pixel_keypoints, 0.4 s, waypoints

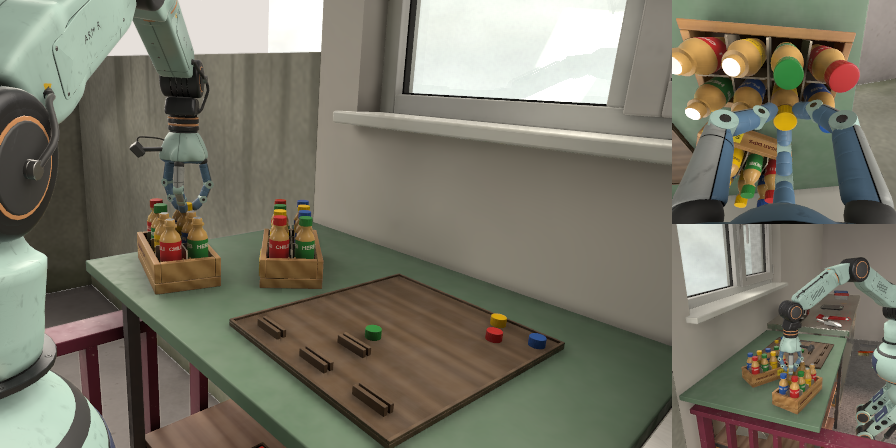R -312 -41 1043, -6 96 26, -4 -26 96, 20, tips 0 -16 146, 16 10 146, -16 10 146. Base. Camera 382, 6 -96 -26

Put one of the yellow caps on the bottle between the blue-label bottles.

R348385501347475498352468504t500495500i504502500m496502500 B500500500
